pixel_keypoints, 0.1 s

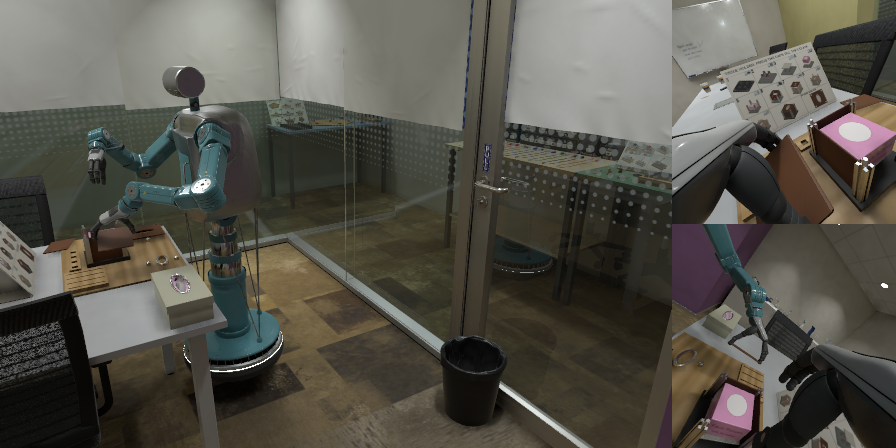R -949 -173 1931, 9 100 4, 14 2 -99, 66, tips 15 1 124, 21 82 125, 4 81 125. L -807 37 1754, -15 73 67, 91 -16 38, 96, tips 15 16 121, 22 -111 121, 4 -112 122. Base. Camera 1517, -2 -94 -34

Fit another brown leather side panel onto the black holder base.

R259385482264432472261428483t500512500i500488500m500488500 L270467509292495514258502515t500484504i499513504m500508502
